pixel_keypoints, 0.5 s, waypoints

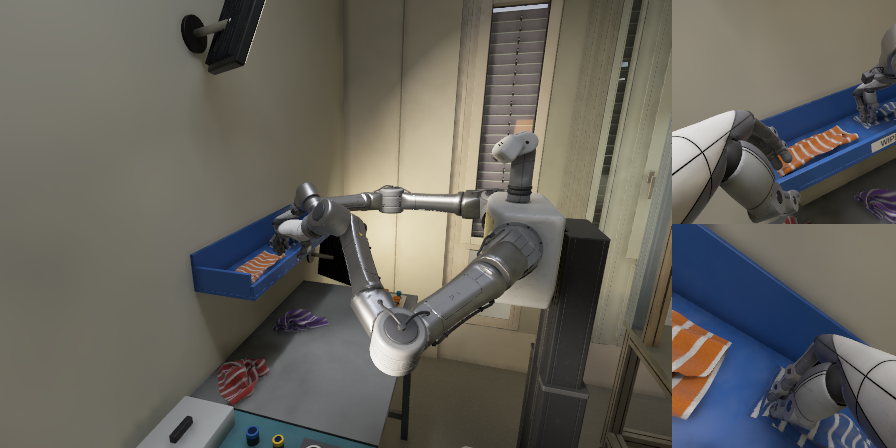R -210 77 1481, -1 96 28, -89 -13 43, 0, tips 16 39 136, 28 51 135, 6 59 137, -11 51 131. L -129 79 1100, -13 73 68, 88 39 -26, 35, tips 14 -25 134, 25 -76 135, 6 -76 135, -11 -77 131. Base. Camera 831, -1 -96 -28

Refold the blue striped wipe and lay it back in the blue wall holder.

R447472498450516499445515499t503527489i493489495m499489494r500500499 L458494500465545499447532501t499500500m500500500 B500500500
